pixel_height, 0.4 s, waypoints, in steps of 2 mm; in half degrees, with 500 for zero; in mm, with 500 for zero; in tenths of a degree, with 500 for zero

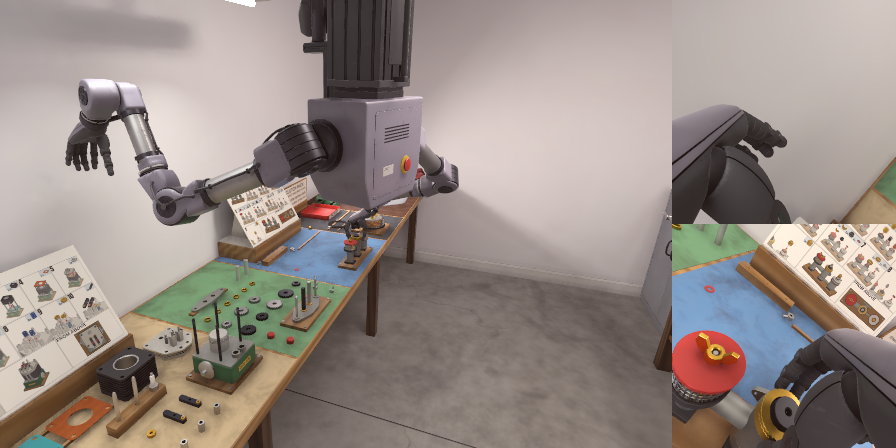R 92 690 1703, 1 100 0, -94 0 34, 47, tips 15 16 125, 23 78 126, 5 77 126, -11 40 64, -27 38 58. L -646 248 1105, 0 100 0, 80 0 -60, 96, tips 15 12 123, 26 -105 124, 5 -106 125, -16 -106 122, -40 -102 103. Base. Camera 1618, 0 35 94, 100 0 0

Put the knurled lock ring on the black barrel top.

R355235465499419500498t499501500i500500500m500500500r500500500l500500500 L099168685 B500500500
